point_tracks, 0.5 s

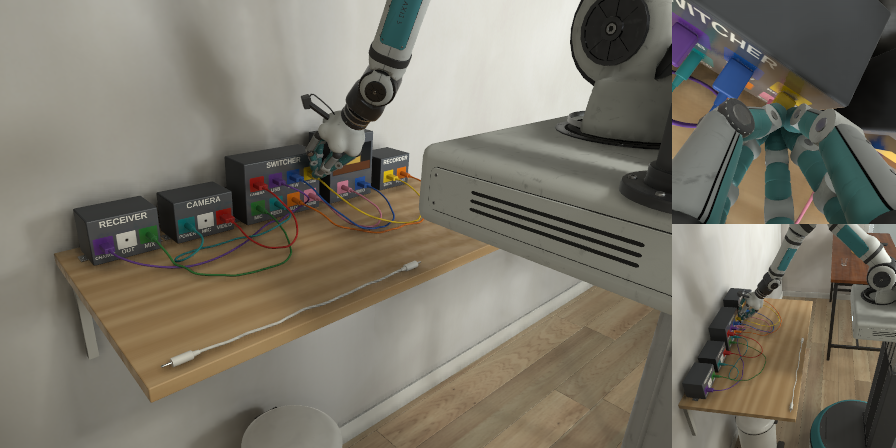R -36 -128 1121, -47 53 70, 86 10 50, 6, tips 0 -9 146, 7 1 147, -1 9 150, -12 6 152, -15 -6 152. Base. Camera 1336, 1 -93 -38
0: (345.1, 128.4, 1.037)
1: (313.3, 163.7, 1.115)
2: (323.6, 165.6, 1.127)
3: (0.000, -0.009, 0.146)
4: (0.007, 0.001, 0.147)
5: (-0.001, 0.009, 0.150)
6: (-0.012, 0.006, 0.152)
7: (-0.015, -0.006, 0.152)
base: (0.000, 0.000, 0.000)

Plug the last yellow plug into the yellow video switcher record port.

0: (344.5, 126.4, 1.044)
1: (313.7, 161.1, 1.123)
2: (321.5, 162.7, 1.133)
3: (0.000, -0.005, 0.145)
4: (0.005, 0.003, 0.146)
5: (-0.007, -0.002, 0.144)
6: (-0.003, -0.003, 0.146)
7: (-0.004, 0.003, 0.146)
